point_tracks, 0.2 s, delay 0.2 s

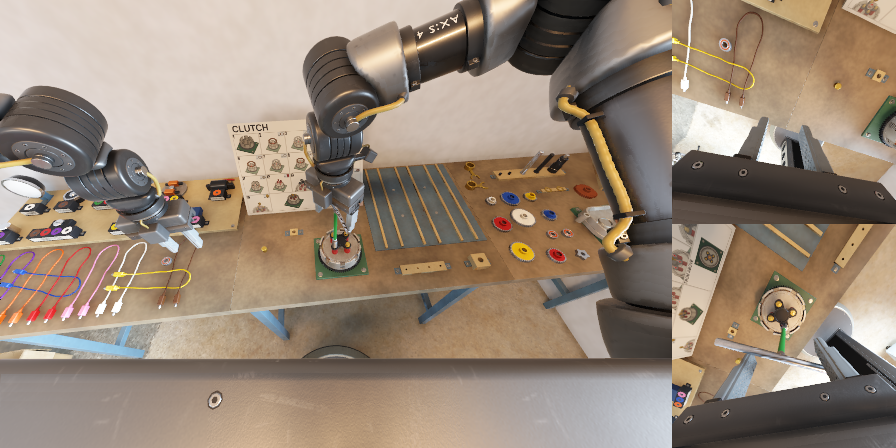R -4 -18 514, 0 58 81, 77 52 -37, 80. L -346 46 514, 0 58 81, 98 -18 13, 43. Base. Head 0 54. Camera 639, 0 -58 -81
0: (333.1, 176.0, 0.417)
1: (317.2, 204.6, 0.533)
2: (350.8, 226.8, 0.496)
10: (149.2, 210.4, 0.417)
11: (198.9, 240.6, 0.518)
12: (169.8, 245.8, 0.510)
base: (0.000, 0.000, 0.000)
head: (-0.001, 0.948)

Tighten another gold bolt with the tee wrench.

0: (332.6, 176.1, 0.417)
1: (325.7, 200.0, 0.542)
2: (341.2, 232.5, 0.487)
10: (148.9, 210.5, 0.416)
11: (198.7, 240.7, 0.518)
12: (169.6, 246.0, 0.510)
base: (0.000, 0.000, -0.001)
